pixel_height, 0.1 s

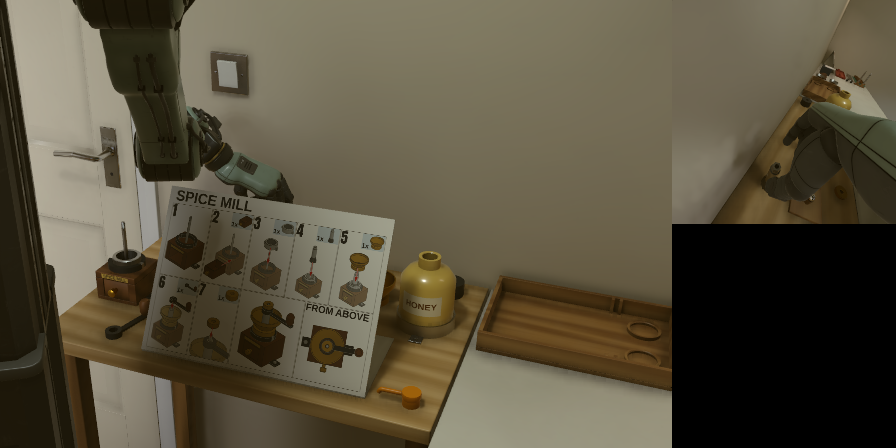R -134 734 1610, 13 95 29, 97 -6 -25, 41, tips 19 15 149, 19 97 150, 7 52 90, -13 48 79. Base. Camera 848, 1 43 90, 100 -2 0

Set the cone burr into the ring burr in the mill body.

R266216104500500500497t500504500i500496500m500500499r500500500 B500500500
